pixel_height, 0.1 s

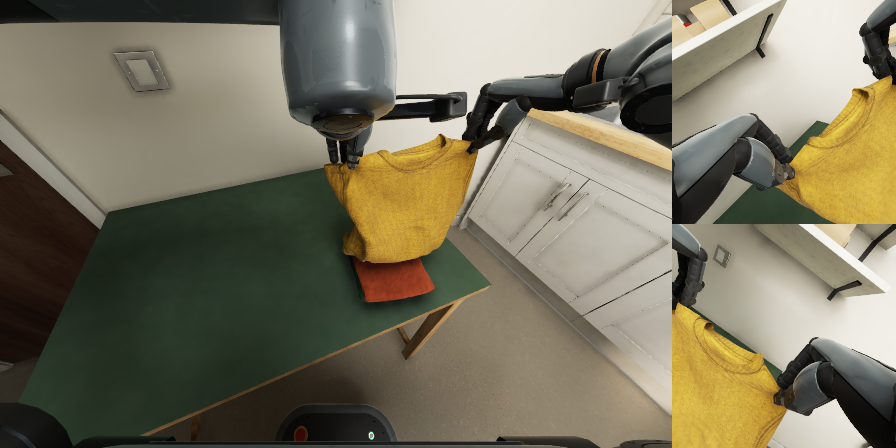R 239 184 383, -18 95 25, -37 -30 88, 0, tips 15 37 124, 24 48 124, 6 49 125, -13 47 121. L 26 185 335, 6 95 30, 4 30 -95, 0, tips 17 -38 124, 24 -51 125, 6 -50 126, -13 -47 121. Base. Head 0 46. Camera 525, 0 72 70, 100 0 0

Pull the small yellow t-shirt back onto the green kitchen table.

R474126365506496502500t505532485i499483492m500490494r500500500 L350140363506504502500t504469486i498518491m500511494r500500500 B500500500 E499500
